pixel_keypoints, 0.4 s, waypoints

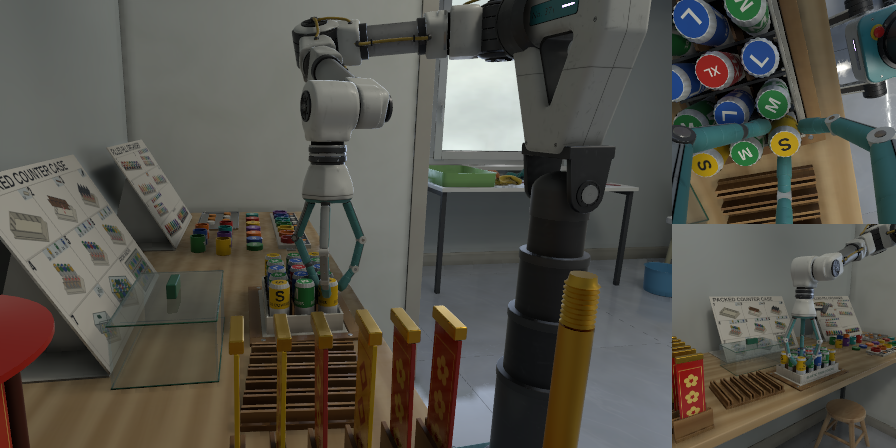R -14 103 806, 0 98 19, 82 11 -56, 32, tips 0 -22 199, 19 11 199, -20 12 199. Base. Camera 349, 2 -98 -21

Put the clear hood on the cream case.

R488437483474543486503551482t500498500i500500500m500500500 B500500500
